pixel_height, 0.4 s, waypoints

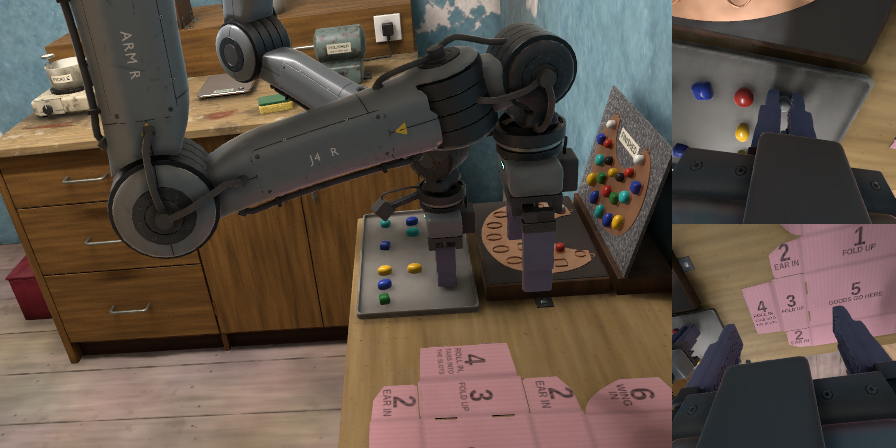R 157 408 630, 0 100 0, -7 0 -100, 94. L 93 589 874, 0 100 0, -7 0 -100, 12. Base. Camera 609, -6 48 88, 99 13 0

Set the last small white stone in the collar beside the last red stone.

R527251201 L453257048500500500488
